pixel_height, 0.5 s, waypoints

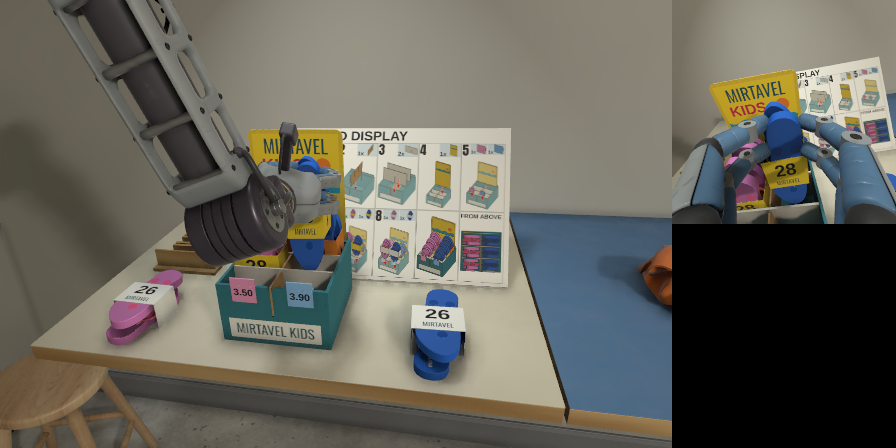R -53 224 660, 20 18 96, 96 14 -22, 30, tips 18 -23 145, 18 23 146, -18 27 145, -18 -24 145. Base. Camera 475, -2 41 91, 100 4 0

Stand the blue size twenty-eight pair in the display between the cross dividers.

R309220189500500500485t500508498i500483495m500489497r500517494 B500500500
